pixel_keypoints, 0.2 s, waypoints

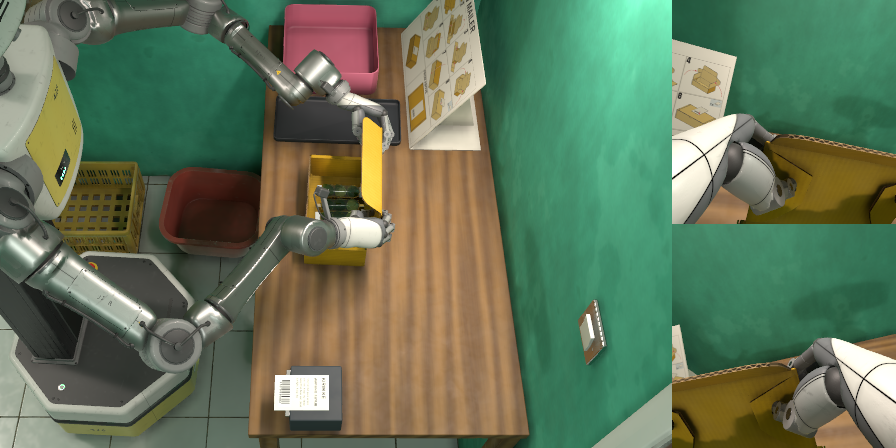R 87 -21 1702, 20 -29 94, 96 27 -12, 3, tips 18 43 132, 25 62 134, 7 63 134, -11 67 130. L 92 -175 1798, 15 97 17, -97 17 -15, 4, tips 17 -42 132, 25 -62 134, 6 -63 134, -11 -67 131. Base. Camera 2418, 4 -52 -85

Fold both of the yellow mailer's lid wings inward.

R529508500533483500540486500t500499500i499501500m500500500r500501500 L530313499534389500540387499t500501500i500500500r500498500 B500500500
